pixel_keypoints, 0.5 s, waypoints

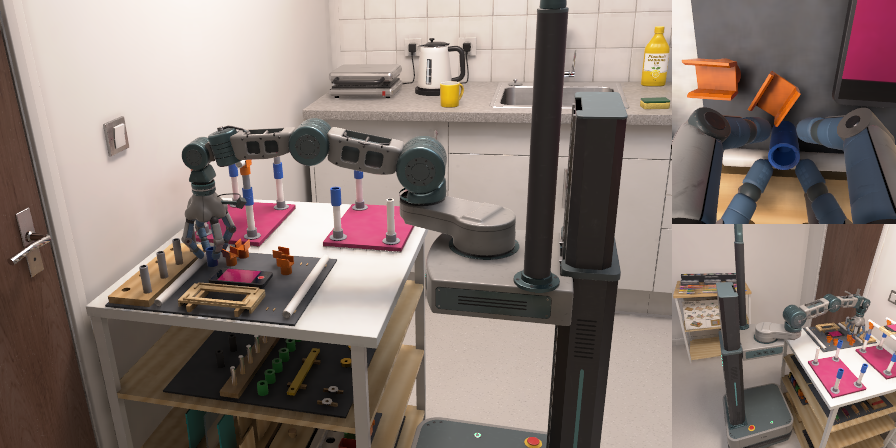R -327 66 1811, 4 92 38, -84 24 -49, 40, tips 0 -30 157, 29 0 157, 0 29 157, -29 0 157. Base. Camera 1578, -6 -92 -38

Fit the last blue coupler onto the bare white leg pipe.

R370475500383534499365542502t500504500i495500500m500495500r504500500 B500500500
